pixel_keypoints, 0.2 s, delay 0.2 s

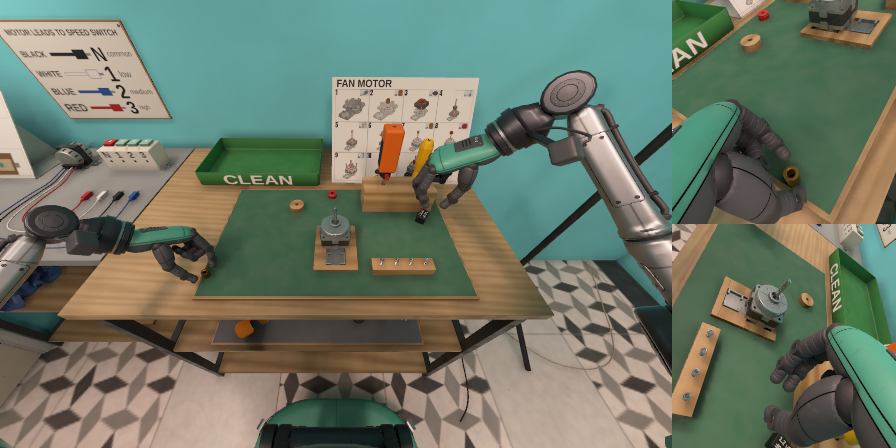R 199 -45 449, 0 68 74, -97 -19 17, 20, tips 15 29 124, 23 64 125, 6 64 125, -10 40 66, -21 39 59. L -287 97 481, 32 80 51, -60 59 -54, 16, tips 15 -25 125, 15 -68 126, 6 -43 74, -10 -40 66, -22 -39 59. Base. Head 0 39. Camera 454, 0 -68 -74

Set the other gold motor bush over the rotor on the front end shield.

R622382500610468499586463501t500499500i500501500m500500500r500501500l500500500 L328503510361575513374560505t500496500i500503500m500500500r500500500l500500500 B500500500
